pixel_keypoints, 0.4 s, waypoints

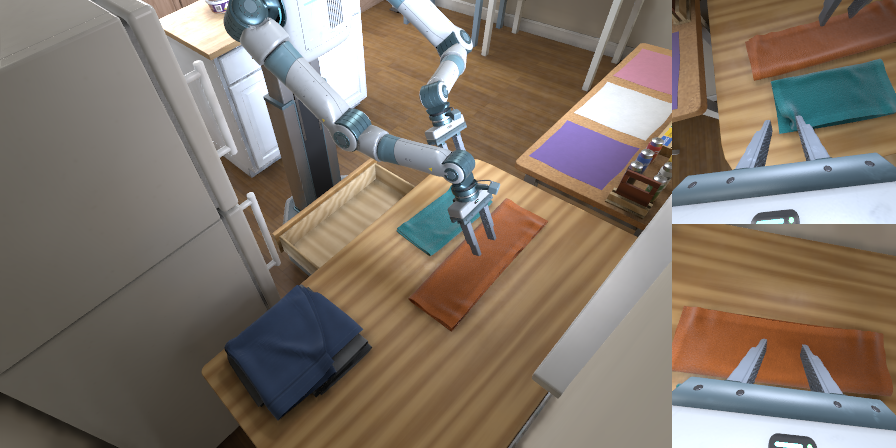R 424 56 1235, 42 79 45, -71 59 -38, 63. L 404 -180 1416, 40 84 37, -80 52 -30, 45. Base. Camera 1882, -12 -63 -76

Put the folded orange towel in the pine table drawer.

R632496532651531530635558530 L610367500614424500628410500
